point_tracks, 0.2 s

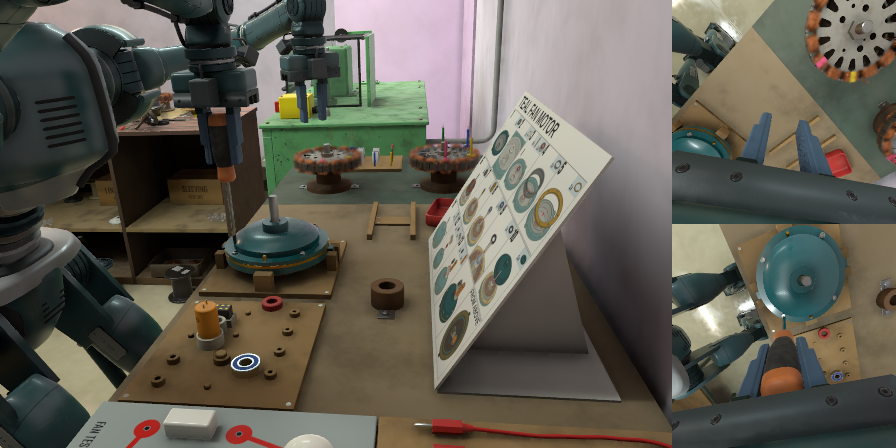R -165 -101 793, 5 93 37, 97 5 -25, 29. L -47 -222 1103, 5 93 36, 89 -21 41, 30. Base. Camera 386, -5 -93 -36
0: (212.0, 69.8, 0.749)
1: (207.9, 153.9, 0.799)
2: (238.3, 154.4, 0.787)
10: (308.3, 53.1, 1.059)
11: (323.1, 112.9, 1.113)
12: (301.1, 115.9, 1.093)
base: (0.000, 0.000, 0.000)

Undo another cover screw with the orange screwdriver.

0: (212.0, 69.8, 0.749)
1: (217.4, 153.7, 0.797)
2: (228.8, 154.6, 0.788)
